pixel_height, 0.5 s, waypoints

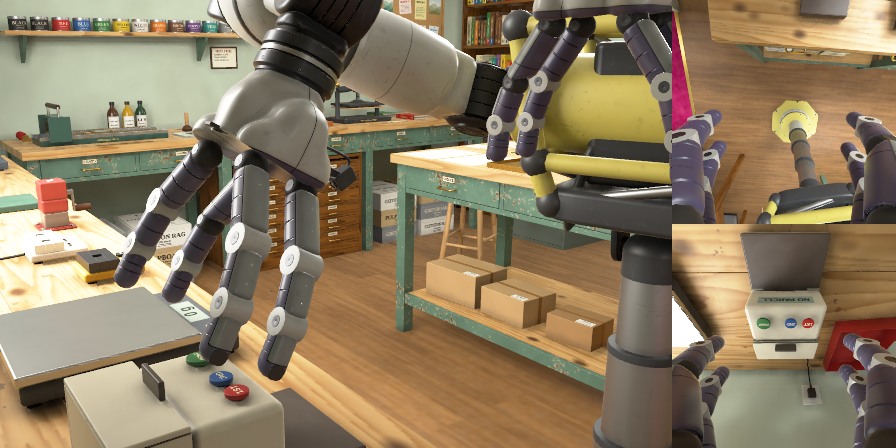R -140 232 610, -40 88 -28, 57 0 -82, 199, tips 29 -112 235, 29 113 235, -29 113 235, -29 -112 235. L 297 107 766, 0 100 0, -60 0 80, 202, tips 29 117 235, 29 -117 234, -29 -117 234, -29 117 234. Camera 423, 0 24 97, 100 1 0

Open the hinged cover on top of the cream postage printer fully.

R164328176492501512480t500508500i500487500m500487500r500513500 L594151315
